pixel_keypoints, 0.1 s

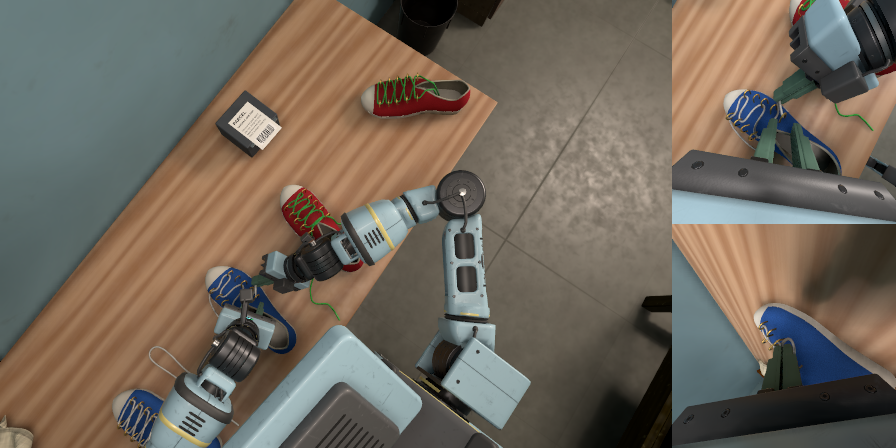R -184 135 1082, -75 29 59, 66 43 62, 1. L -185 183 1021, -1 -26 97, 93 35 11, 20. Base. Camera 1175, 1 -19 -98

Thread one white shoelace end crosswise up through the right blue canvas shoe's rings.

R458566502420584503424588498 L407662505425625503409616503 B500500500
